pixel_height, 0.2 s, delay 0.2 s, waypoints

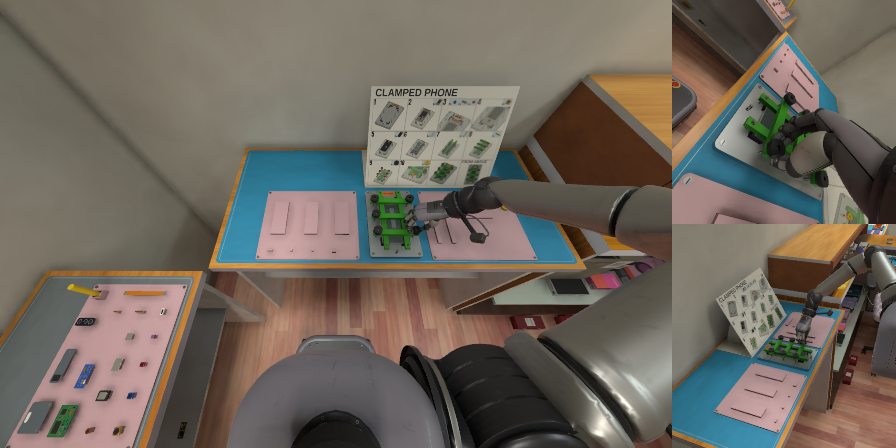R 227 548 311, 0 100 0, -97 0 24, 15, tips 6 26 104, 20 53 105, 5 55 105, -8 36 47. Base. Head 0 59. Camera 603, 0 86 51, 100 0 0

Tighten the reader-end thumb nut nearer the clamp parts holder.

R416228056500533500486t516529486i497488496m499484493r500500500 E497499
